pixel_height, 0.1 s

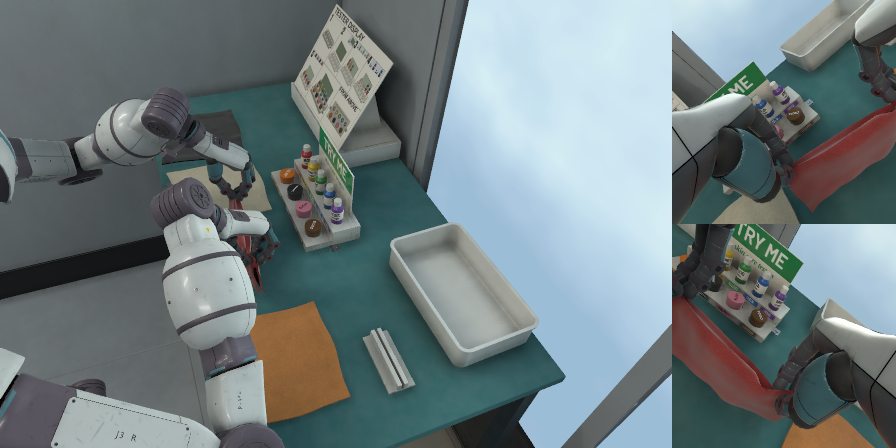R -160 843 737, 1 100 0, 87 -1 49, 5, tips 19 49 152, 31 72 155, 6 78 153. L -219 820 922, 0 100 0, -98 0 -18, 0, tips 23 -55 150, 29 -72 154, 6 -67 154. Base. Camera 968, 3 70 71, 100 -4 0

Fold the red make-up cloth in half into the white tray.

R251252140500500500495t505525490i498482492m500494498 L235190157500500500500t501482492i500516493m501509495 B500500500
